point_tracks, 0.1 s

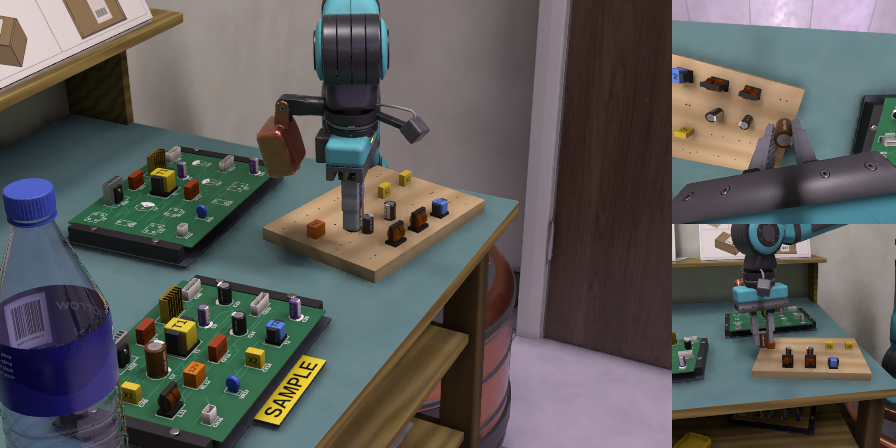R 23 -12 1449, 2 89 47, -20 46 -87, 22. Camera 1582, -2 -89 -46
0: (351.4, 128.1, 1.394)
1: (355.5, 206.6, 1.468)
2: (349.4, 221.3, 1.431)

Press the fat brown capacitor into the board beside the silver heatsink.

0: (304.3, 112.7, 1.411)
1: (307.2, 194.6, 1.476)
2: (307.1, 201.4, 1.458)
